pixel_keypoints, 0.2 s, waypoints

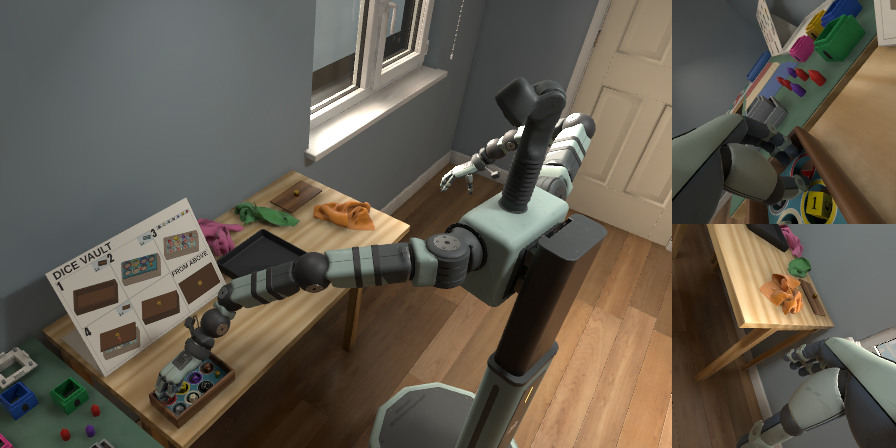R 432 -119 1949, -9 79 61, -99 -12 0, 81, tips 13 -10 103, 18 89 104, 3 90 105, -11 90 102. L -400 404 1315, -25 87 43, 60 -21 77, 20, tips 12 -22 105, 20 -54 105, 6 -56 105, -8 -33 55. Base. Camera 1194, 8 -78 -62

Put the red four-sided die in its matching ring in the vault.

R627406500633451500605446500 L340684490343734494326747490t500500499i500500500m500500501r500500500 B500500500
